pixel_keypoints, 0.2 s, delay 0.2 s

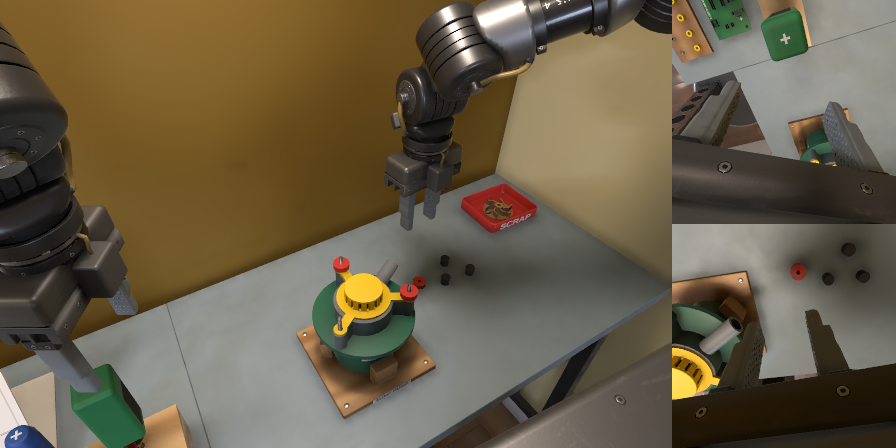R 133 -13 698, 4 77 64, 84 -38 40, 38. L -219 110 409, 4 76 65, 3 -65 76, 74. Camera 1432, -4 -76 -65

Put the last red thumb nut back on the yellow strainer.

R582461613574557591579525612 L211534501
